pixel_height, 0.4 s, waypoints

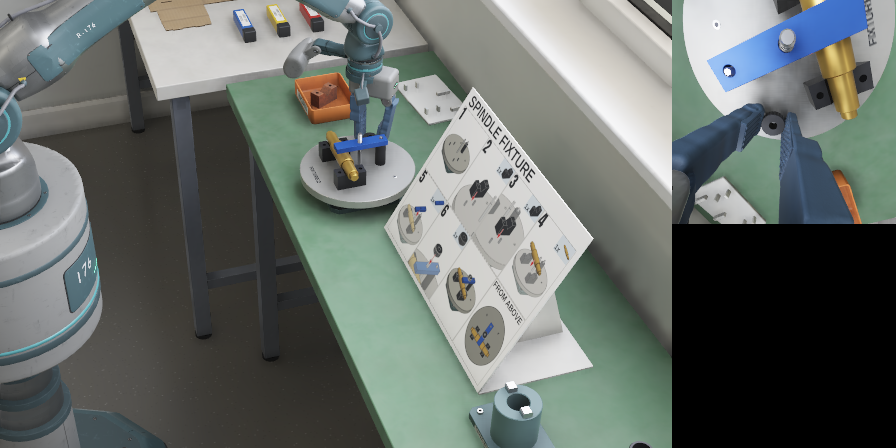R 49 1172 1767, 0 100 0, -93 0 38, 25. Base. Camera 1235, 0 62 79, 100 0 0

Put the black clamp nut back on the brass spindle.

R362116116500462500475 B500500500
